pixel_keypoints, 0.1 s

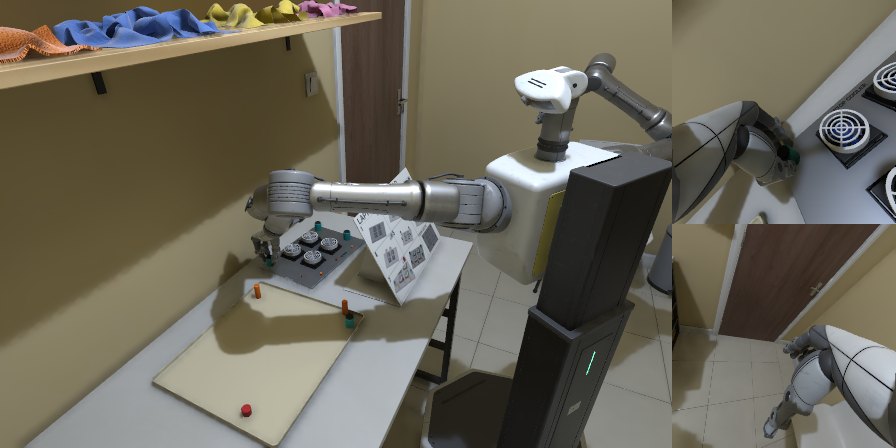R 802 -368 1503, 5 87 49, -46 -42 78, 104, tips 9 -10 133, 25 112 135, 7 113 135, -11 113 131. L -226 118 1400, 4 88 48, 74 30 -61, 19, tips 16 -33 134, 26 -68 135, 6 -68 135, -11 -45 61. Base. Camera 819, -5 -87 -49

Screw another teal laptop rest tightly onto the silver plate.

R723300500 L428504500435552503432547498t501484495i498509497m500508497r500499499
